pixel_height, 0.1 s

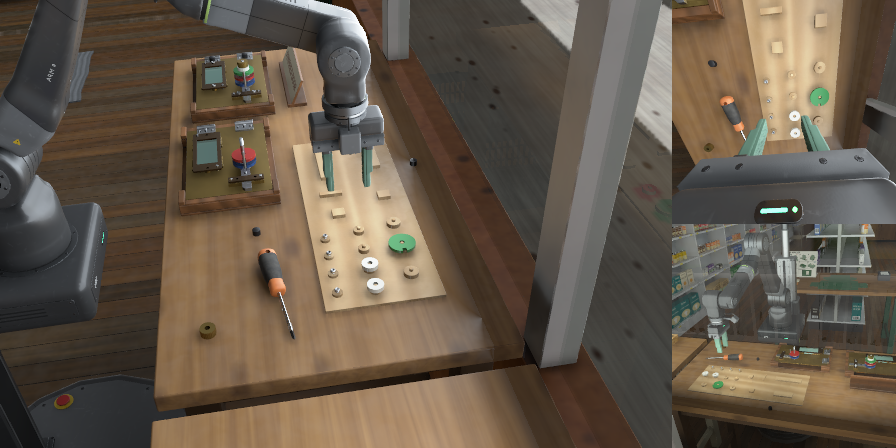R -10 659 968, 0 100 1, 99 0 15, 48. Base. Camera 815, -3 61 79, 100 4 0

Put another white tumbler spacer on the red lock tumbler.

R362204126500500500500
